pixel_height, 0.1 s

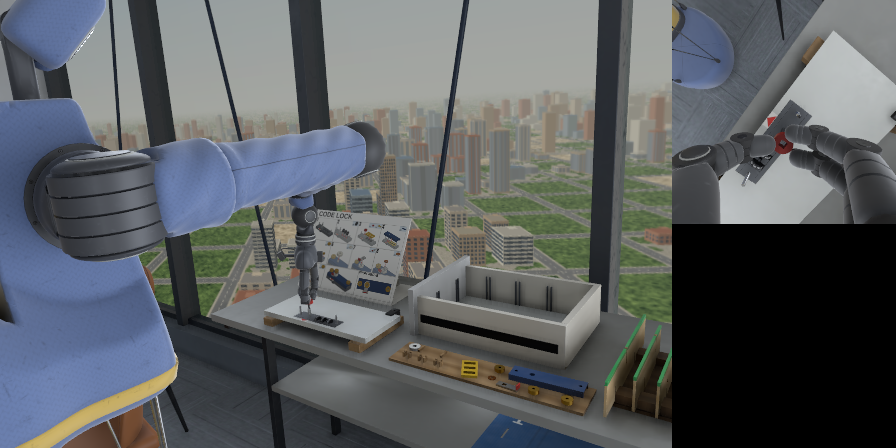R -130 590 1516, -5 100 -2, 9 3 100, 13, tips 0 -21 159, 15 10 161, -15 17 160. Base. Camera 684, -2 23 97, 100 8 0

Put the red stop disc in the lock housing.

R307301088500500500487t500504498i500499499m500494497 B500500500
